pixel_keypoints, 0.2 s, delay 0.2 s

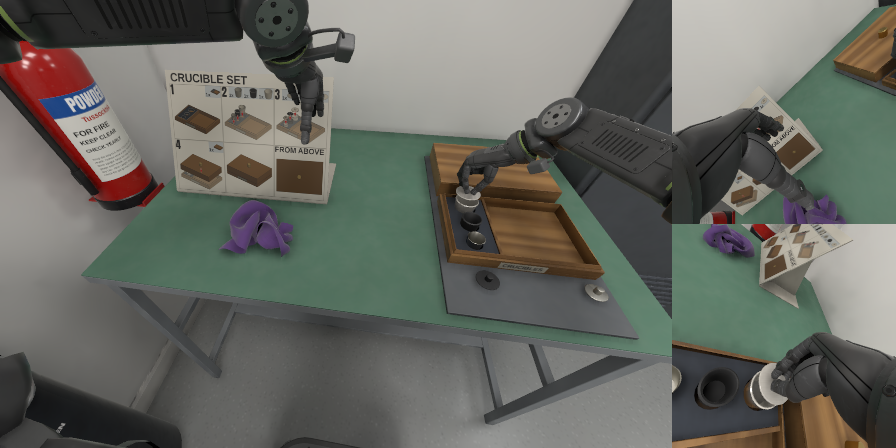R 308 -81 616, 0 70 72, -79 -44 43, 2, tips 13 30 104, 20 42 105, 4 49 106, -9 36 47, -18 35 43. L -40 -168 448, 0 70 72, -15 71 -69, 81, tips 13 10 103, 18 -89 104, 3 -90 105, -11 -90 102, -24 -88 86. Base. Camera 475, 0 -70 -72

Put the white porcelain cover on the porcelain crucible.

R654378507635451509628447504t500511496i498495498m500492496r500500500l500500500 L470221500 B500500500
